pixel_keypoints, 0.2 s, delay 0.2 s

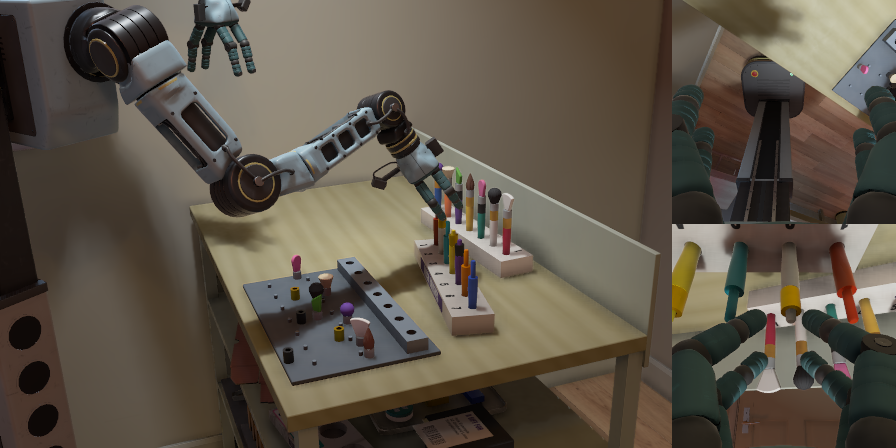R 207 -37 1435, 58 75 33, -10 -34 93, 24, tips 19 -20 131, 19 21 131, -19 21 131, -19 -21 131. L -229 -313 1510, 4 94 35, 78 18 -60, 112, tips 19 66 131, 19 -66 131, -19 -66 131, -19 66 131. Base. Camera 610, -5 -94 -35

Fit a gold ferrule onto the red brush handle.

R552413441586498453578488450t500500500i500500500m500499500r500501500 L379170499 B500500500
